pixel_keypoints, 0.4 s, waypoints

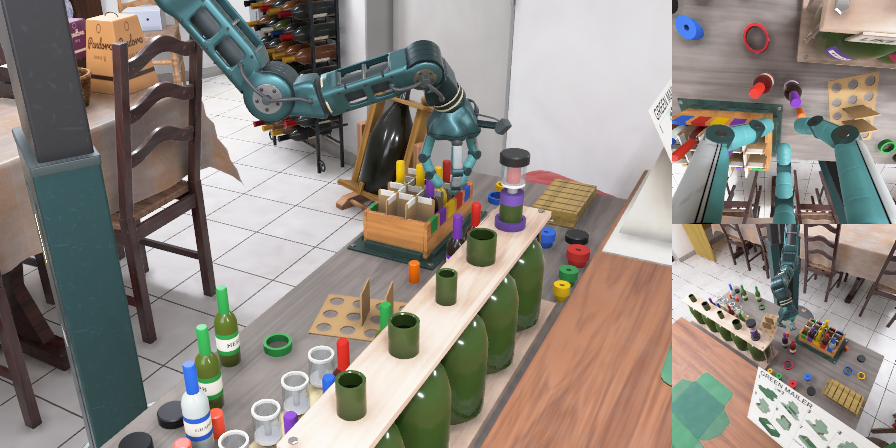R 214 -78 1380, 4 89 45, -84 27 -47, 29, tips 0 -23 152, 20 11 152, -20 12 152. Base. Camera 751, -4 -90 -44

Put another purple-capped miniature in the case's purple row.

R621373491631459492608470491t500501500i500500500m500501500 B500500500
